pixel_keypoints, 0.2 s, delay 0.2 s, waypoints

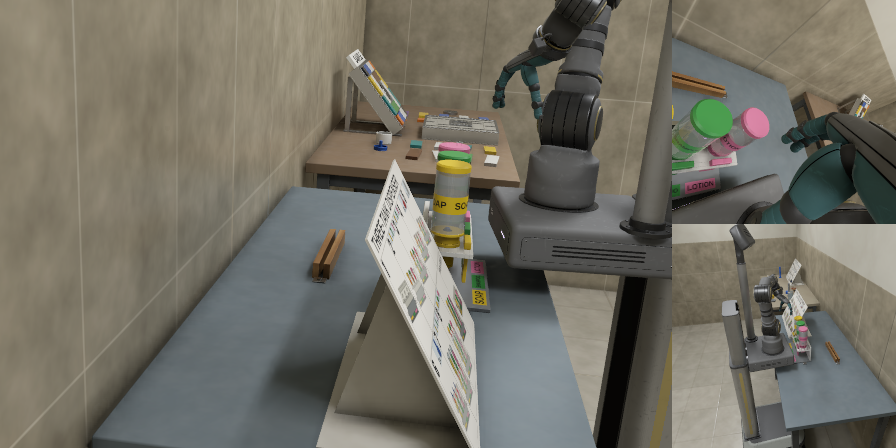R 315 -201 1435, 1 93 37, -53 -31 79, 81, tips 13 -9 103, 20 87 105, 5 88 105. Base. Camera 539, 6 -96 -29

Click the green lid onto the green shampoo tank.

done
